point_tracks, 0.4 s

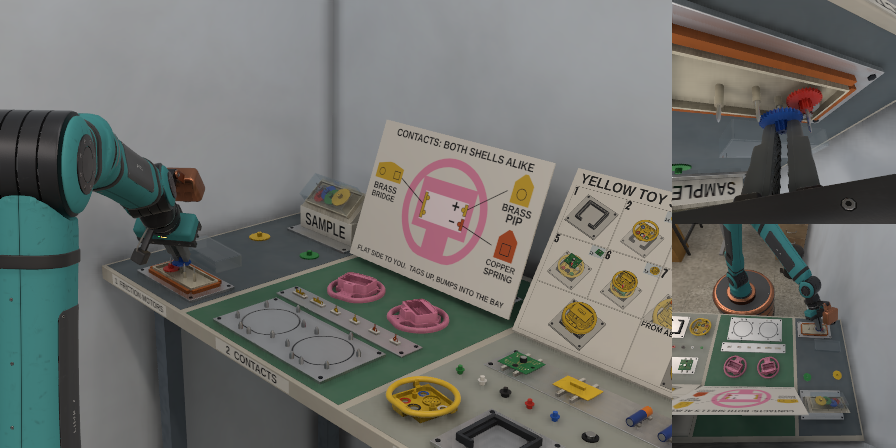R -298 58 1794, 12 52 85, -98 -8 19, 8. Camera 1513, 1 -94 -34
0: (163.0, 220.8, 1.692)
1: (187.1, 253.8, 1.791)
2: (173.4, 252.6, 1.796)

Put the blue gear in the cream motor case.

0: (163.0, 226.9, 1.696)
1: (185.2, 259.3, 1.796)
2: (175.4, 258.5, 1.800)
